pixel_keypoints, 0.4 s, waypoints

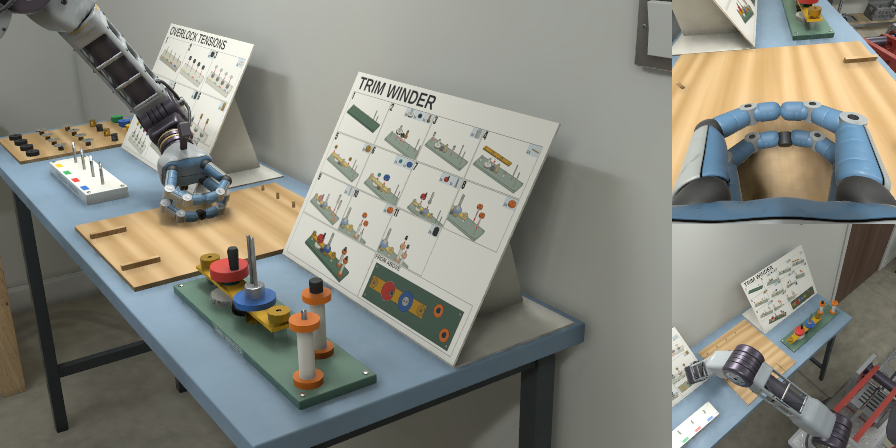R -222 -20 1475, 39 73 -56, -90 19 -39, 0, tips 18 -10 127, 18 4 126, -18 14 130, -18 -13 129. Base. Camera 1335, -4 -94 -35

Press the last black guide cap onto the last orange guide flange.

R352384486372471495360472495t500500500i500500500m500492496r500507497 B500500500
